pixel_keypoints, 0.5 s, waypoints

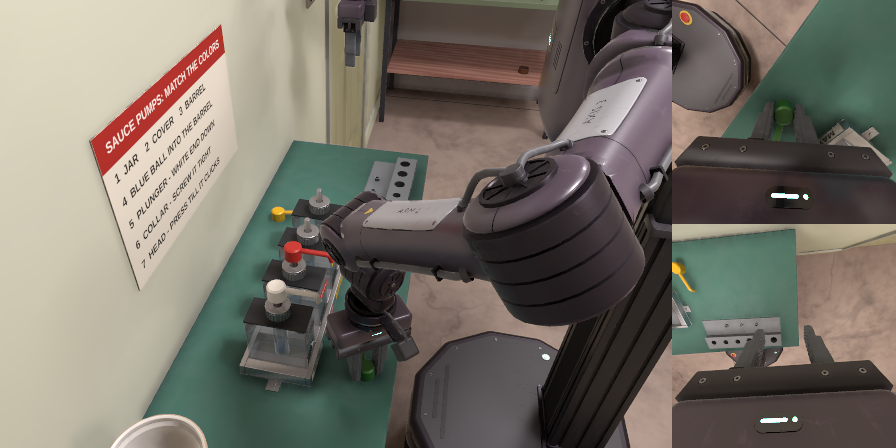R 37 -363 1145, 0 78 63, 21 -62 76, 51. L 45 217 804, -1 78 63, -93 23 -29, 26. Base. Camera 1434, 0 -77 -63

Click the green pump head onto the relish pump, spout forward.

R517160500 L533618482523704488536697480 B500500500
